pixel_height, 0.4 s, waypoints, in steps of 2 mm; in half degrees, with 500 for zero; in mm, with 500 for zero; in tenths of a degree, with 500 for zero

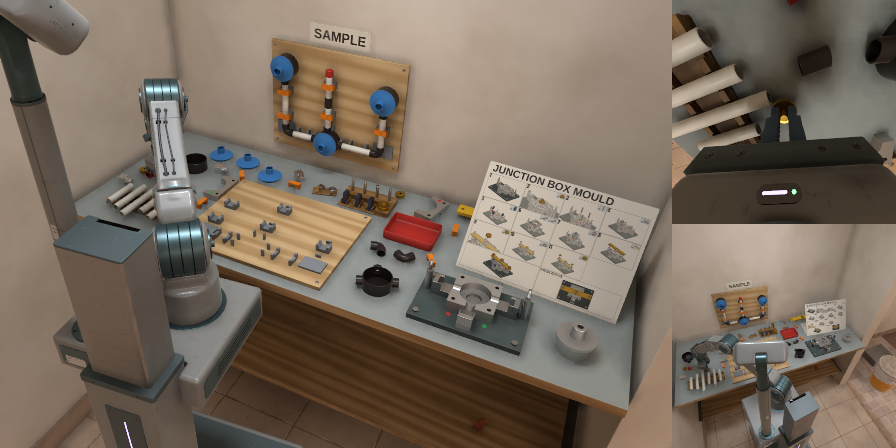R -489 992 1551, 0 100 -1, 64 0 77, 11. Base. Camera 1868, 2 58 81, 100 -4 0

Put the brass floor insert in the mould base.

R171169473500505500489
